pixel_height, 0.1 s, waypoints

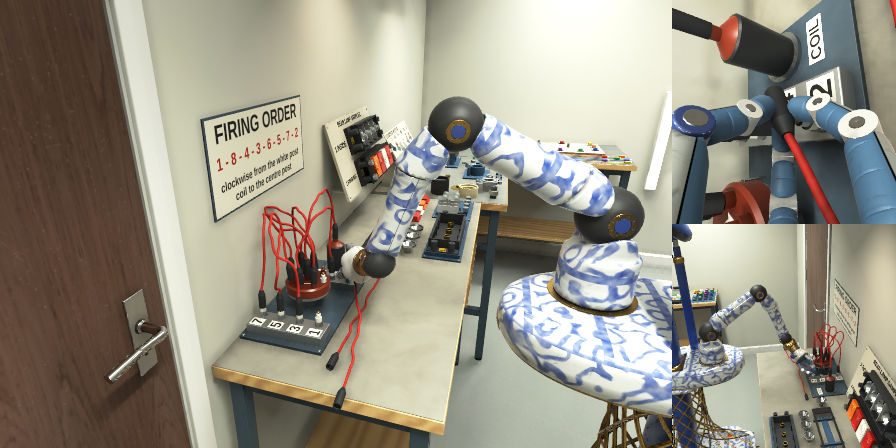R 19 547 1057, -24 48 84, 12 88 -46, 10, tips 0 -16 146, 10 5 147, -10 5 147. Base. Camera 623, -1 37 93, 100 3 0

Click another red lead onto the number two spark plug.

R348259098476502502523t500529480i464480467m536480467 B500500500
